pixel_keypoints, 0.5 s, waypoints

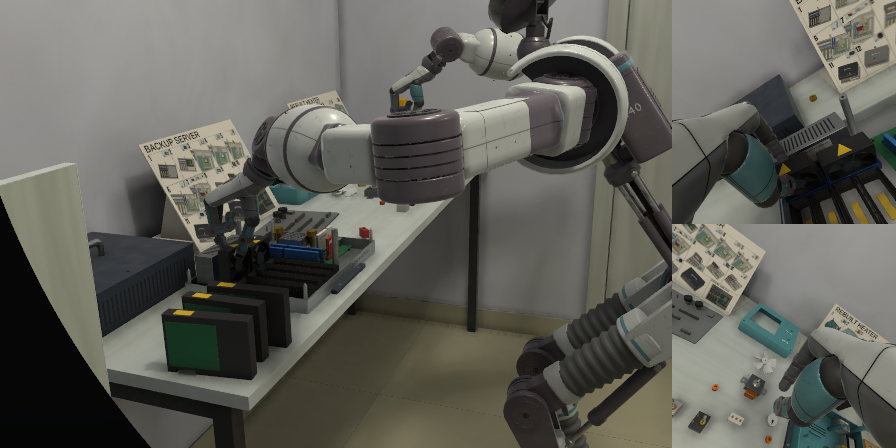R 212 -308 2074, 4 96 29, -92 -8 39, 2, tips 21 42 153, 24 74 155, 9 54 93. L -211 43 1403, -1 95 31, 95 10 -28, 7, tips 21 -38 152, 24 -77 154, 9 -56 79. Base. Camera 1325, -4 -96 -29

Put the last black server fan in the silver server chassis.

R569286500571346501566346499t500500500i500500500m500500500 L394452502401537503392536501t502488497i502511497m500501501 B500500500
